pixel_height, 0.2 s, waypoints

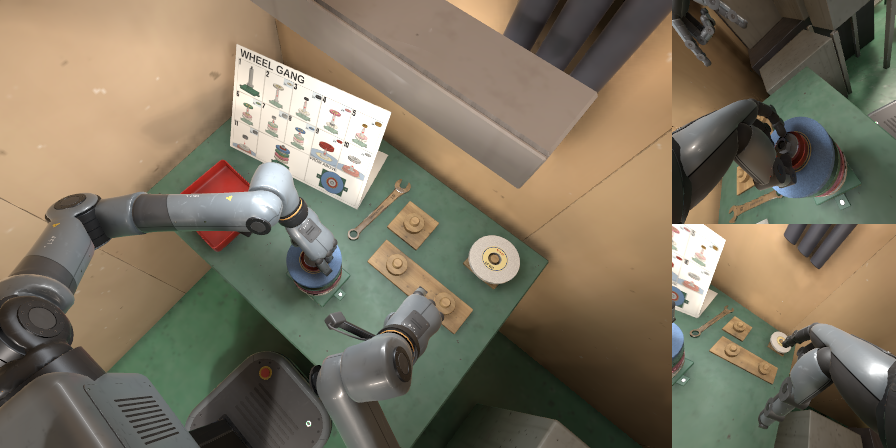R 108 765 94, 0 100 1, 72 -1 69, 71, tips 17 -13 122, 29 105 124, 6 44 75, -13 40 66. L -66 892 247, -1 100 2, -77 -2 64, 15, tips 17 -25 108, 26 -68 109, 6 -44 75, -13 -40 67. Base. Camera 1076, -2 94 34, 100 2 0

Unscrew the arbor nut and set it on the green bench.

R404319311500500500499t500500500i500500500m500500500r500500500 L314256186499556500500t500501500i500500500m500499499r500500500 B500500500
